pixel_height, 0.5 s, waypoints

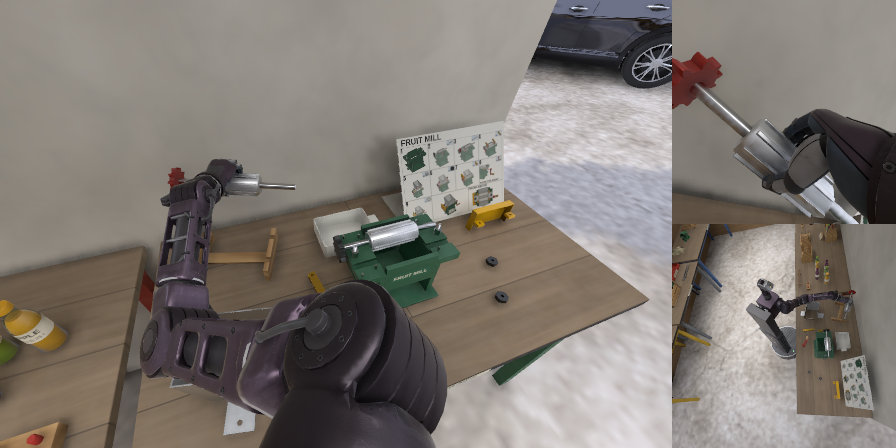R -283 426 600, 1 82 57, 2 -57 82, 44, tips 12 8 104, 18 64 105, 4 64 105, -10 66 102, -23 64 92. Base. Head -76 44. Camera 684, 0 69 72, 100 0 0

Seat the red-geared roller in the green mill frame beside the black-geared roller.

R226180262500500500485t499532492i499487497m500490498r500497499l500499500 B497563364
